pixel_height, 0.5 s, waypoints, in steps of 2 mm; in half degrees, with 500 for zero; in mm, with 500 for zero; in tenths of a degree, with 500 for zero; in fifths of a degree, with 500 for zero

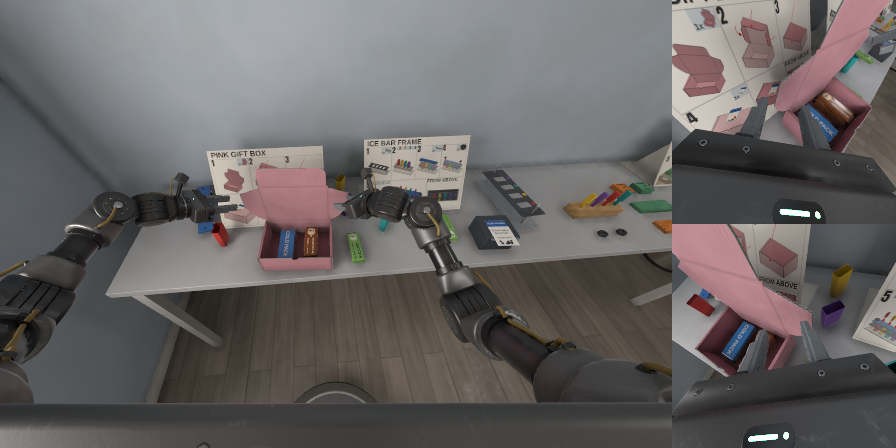R 25 547 544, -54 58 61, 77 4 64, 44. L -345 550 544, 66 47 59, 66 0 -75, 44. Base. Head 0 50. Camera 1619, 0 77 64, 100 0 0

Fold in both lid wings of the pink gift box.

R354199536514477507500 L228202535 B500500500 E499500
